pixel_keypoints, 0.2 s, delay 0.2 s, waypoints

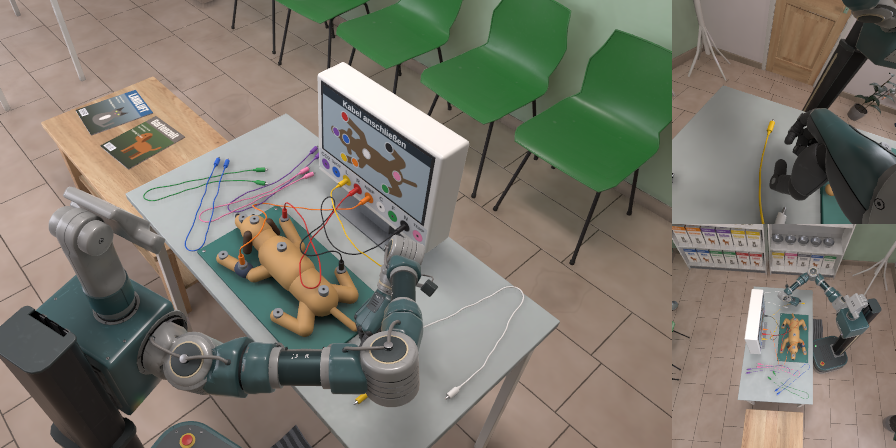R 103 279 1283, 19 85 49, -83 41 -39, 13, tips 17 27 107, 17 67 108, 7 44 74, -10 40 66, -22 39 60. Base. Camera 1209, 0 -67 -74

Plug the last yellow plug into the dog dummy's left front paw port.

R538631496549696489532702492t500500500i500500500m500500500l500500500 B500500500
